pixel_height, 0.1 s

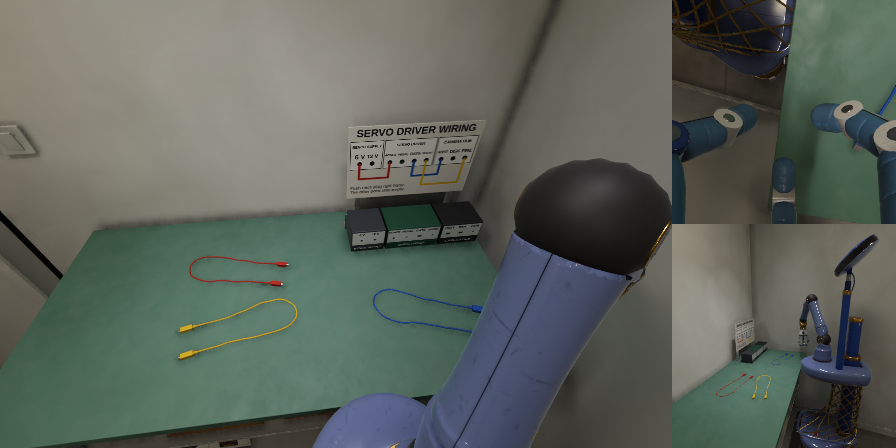R 360 606 271, -26 96 -12, 25 19 95, 43, tips 0 -29 146, 26 15 146, -26 15 146. Base. Camera 751, 0 68 73, 100 0 0

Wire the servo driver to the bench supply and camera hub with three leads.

R512343112489435478501t500499500i500500500m500500500 B500500500
